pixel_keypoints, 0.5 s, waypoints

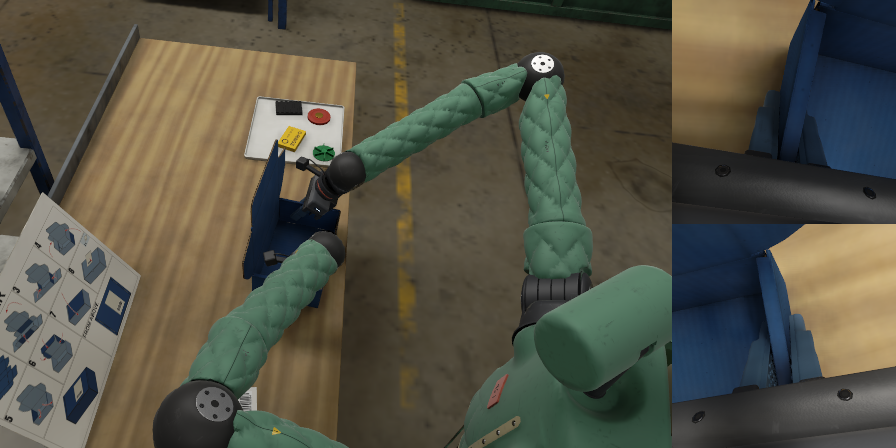R -98 -28 1476, -61 44 66, 17 -74 65, 11. L -136 157 1338, -53 47 70, 19 -74 64, 9. Base. Camera 2019, 10 -64 -76

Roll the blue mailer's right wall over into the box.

R487454507460494510463483507 L466569502441595499438607503 B500500500
